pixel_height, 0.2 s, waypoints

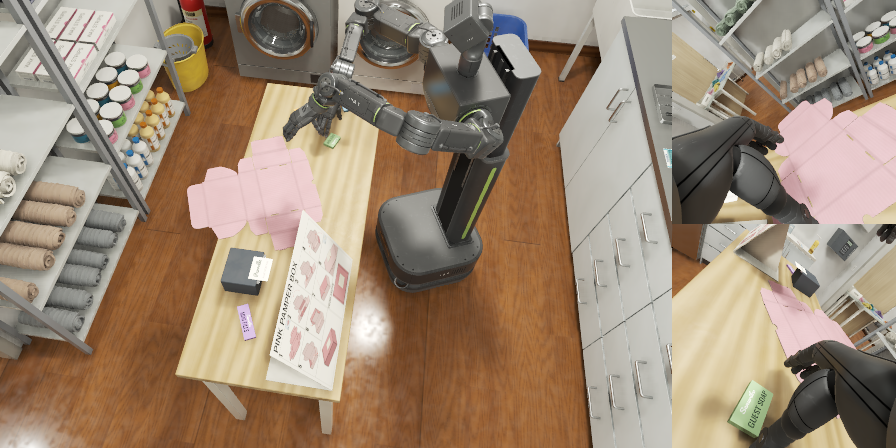R -1 1370 1246, 4 100 -5, -55 -2 -83, 81, tips 13 -10 103, 18 89 104, 3 90 105, -11 90 102, -24 88 86. L -96 1173 1047, 0 100 0, 97 0 25, 81, tips 13 10 103, 18 -89 104, 3 -90 105, -11 -90 102, -24 -88 86. Base. Camera 1448, 1 86 52, 100 -1 0

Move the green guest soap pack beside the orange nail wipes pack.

R333129074505491505500 L301130275500500500500 B500499500
